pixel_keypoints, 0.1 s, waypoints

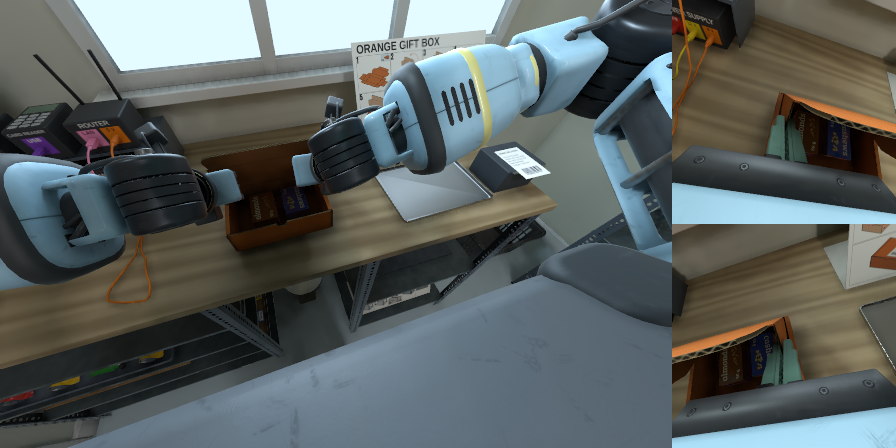R -36 -108 472, -22 -13 97, 96 -20 19, 2. L -228 -59 434, -22 -14 97, 94 -28 18, 2. Base. Head -18 53. Camera 447, 0 -60 -80

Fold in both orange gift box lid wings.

R496415514472425502494418514 L356460507396449511364460496 B501501499 E505499
